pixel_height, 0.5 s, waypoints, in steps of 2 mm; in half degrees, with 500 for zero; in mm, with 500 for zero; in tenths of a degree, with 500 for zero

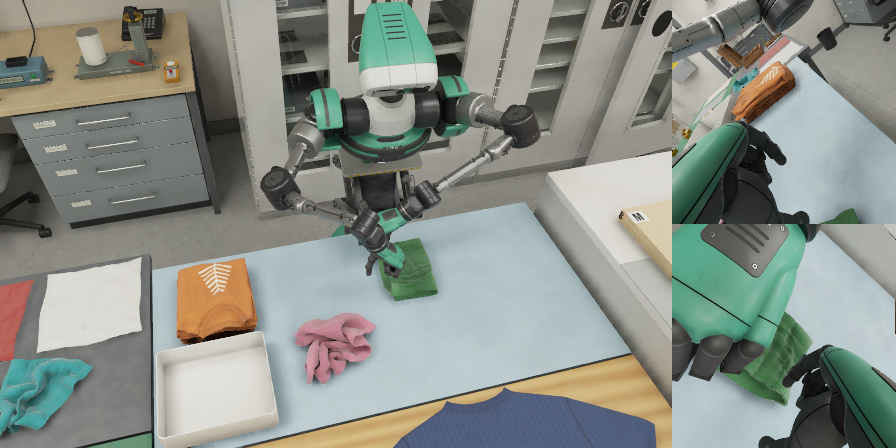R 120 1188 980, -22 97 -4, 96 23 16, 38, tips 15 11 124, 15 83 125, 7 44 74, -10 40 66, -22 39 59. L 98 1189 1097, -23 97 -7, 94 24 24, 36, tips 15 -11 125, 15 -81 125, 6 -43 74, -10 -40 66, -21 -39 60. Base. Camera 2077, 0 71 70, 100 1 0

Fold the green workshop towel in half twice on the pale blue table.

R383271442504500476495t500504500i500495500m500500500r500500500l501500500 L375241442506502479500t499500500i500499500m500499500r500500501l500500500 B500500500
